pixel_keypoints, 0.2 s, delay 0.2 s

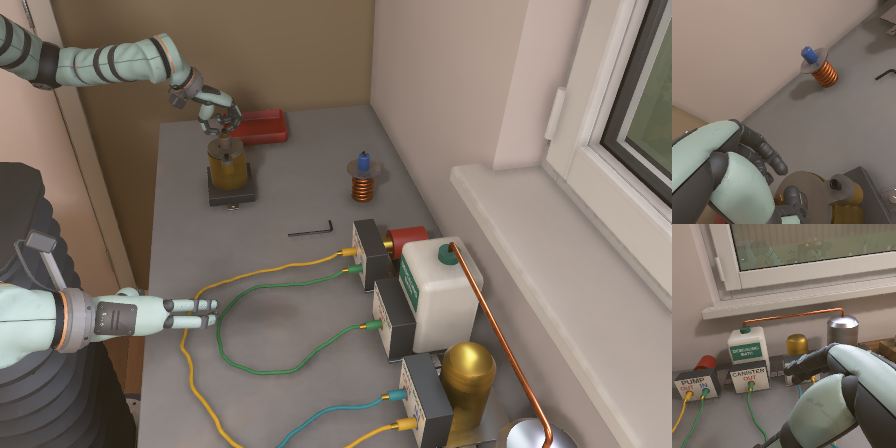R -196 94 683, 21 0 98, 97 15 -20, 81, tips 13 -10 103, 18 89 104, 3 90 105. L -234 -188 1164, -2 77 63, -87 30 -40, 7, tips 15 -26 91, 15 -53 92, 6 -37 62. Base. Camera 751, 1 -78 -63

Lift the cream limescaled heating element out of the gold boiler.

R282638500 L379276517380354523394357508t500500500i500500499m500500500 B500500500
